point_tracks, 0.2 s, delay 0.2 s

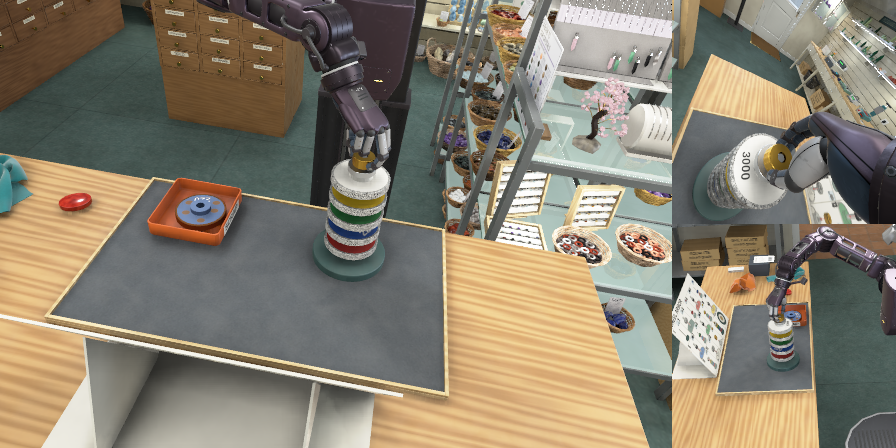R 45 -110 775, -11 74 66, 72 52 -46, 29, tips 12 20 104, 20 61 105, 5 61 105, -8 33 52, -18 33 47. Base. Camera 661, 10 -75 -66
0: (374.2, 86.7, 0.695)
1: (351.4, 148.7, 0.786)
2: (373.7, 162.1, 0.764)
3: (0.012, 0.020, 0.104)
4: (0.020, 0.061, 0.105)
5: (0.005, 0.061, 0.105)
6: (-0.008, 0.033, 0.052)
7: (-0.018, 0.033, 0.047)
base: (0.000, 0.000, 0.000)

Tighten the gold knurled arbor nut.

0: (373.5, 86.1, 0.695)
1: (363.2, 149.3, 0.787)
2: (362.4, 160.7, 0.762)
3: (0.014, 0.034, 0.101)
4: (0.019, 0.052, 0.104)
5: (0.005, 0.052, 0.103)
6: (-0.008, 0.033, 0.050)
7: (-0.017, 0.033, 0.045)
